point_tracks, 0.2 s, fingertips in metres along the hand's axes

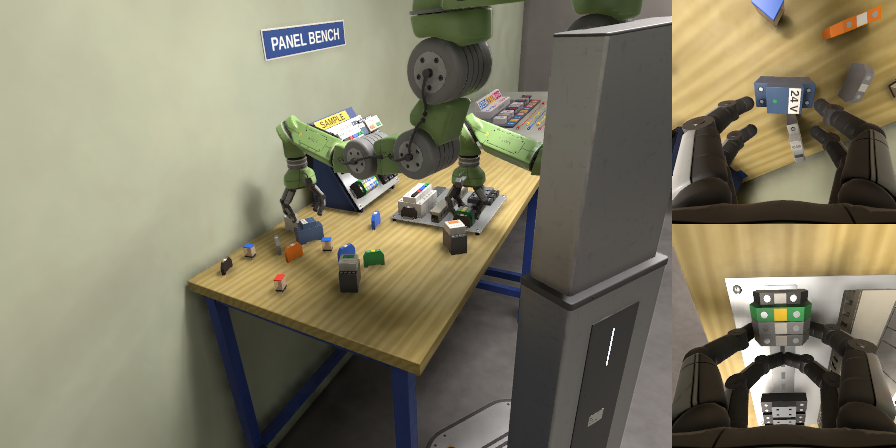R 402 -38 1334, 9 90 42, -83 -16 53, 49, tips 18 -35 145, 18 30 145, -18 5 139, -18 -5 139. L -96 -34 1340, 11 90 43, -92 26 -31, 66, tips 18 41 147, 18 -41 147, -18 -41 146, -18 41 146. Base. Camera 614, -10 -90 -42
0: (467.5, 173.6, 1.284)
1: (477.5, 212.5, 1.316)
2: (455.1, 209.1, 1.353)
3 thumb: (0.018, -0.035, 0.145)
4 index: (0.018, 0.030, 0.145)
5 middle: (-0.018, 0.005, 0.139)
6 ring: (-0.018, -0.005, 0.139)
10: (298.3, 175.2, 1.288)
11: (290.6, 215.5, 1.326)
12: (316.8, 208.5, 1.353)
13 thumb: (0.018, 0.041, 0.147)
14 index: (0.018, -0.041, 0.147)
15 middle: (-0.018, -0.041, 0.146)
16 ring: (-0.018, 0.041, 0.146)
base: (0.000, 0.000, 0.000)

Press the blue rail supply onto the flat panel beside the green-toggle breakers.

0: (467.6, 173.7, 1.282)
1: (477.9, 212.4, 1.315)
2: (455.6, 209.2, 1.351)
3 thumb: (0.020, -0.035, 0.145)
4 index: (0.018, 0.030, 0.146)
5 middle: (-0.018, 0.006, 0.139)
6 ring: (-0.018, -0.006, 0.139)
10: (299.0, 180.8, 1.298)
11: (294.5, 219.8, 1.338)
12: (313.9, 214.7, 1.358)
13 thumb: (0.018, 0.029, 0.147)
14 index: (0.018, -0.029, 0.147)
15 middle: (-0.018, -0.029, 0.146)
16 ring: (-0.018, 0.029, 0.146)
